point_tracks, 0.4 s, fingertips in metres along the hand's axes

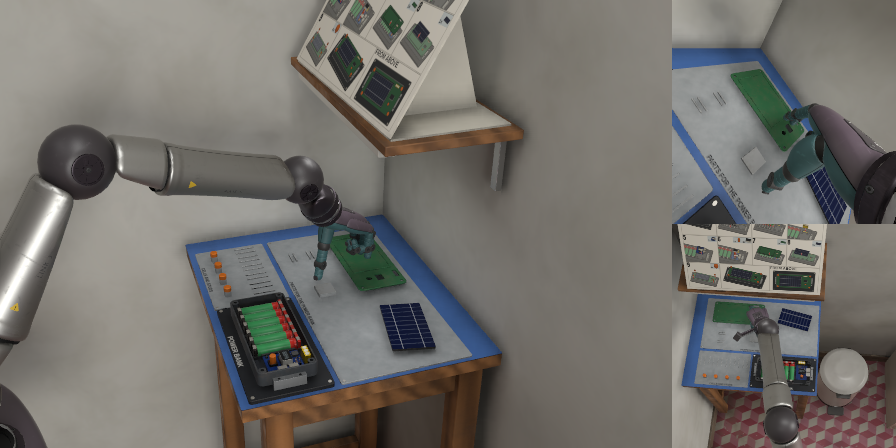R 11 69 1397, -1 88 48, 71 -33 62, 96, tips 15 -13 123, 24 106 124, 6 106 126, -10 40 66, -21 39 59. Base. Camera 771, 0 -89 -47
0: (341.7, 202.0, 1.339)
1: (317.8, 272.6, 1.361)
2: (362.8, 249.6, 1.433)
3 thumb: (0.015, -0.013, 0.123)
4 index: (0.024, 0.106, 0.124)
5 middle: (0.006, 0.106, 0.126)
6 ring: (-0.010, 0.040, 0.066)
7 little: (-0.021, 0.039, 0.059)
base: (0.000, 0.000, 0.000)

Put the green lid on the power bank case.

0: (362.3, 186.1, 1.432)
1: (333.5, 247.5, 1.471)
2: (388.9, 237.0, 1.506)
4 index: (0.023, 0.106, 0.124)
5 middle: (0.006, 0.106, 0.125)
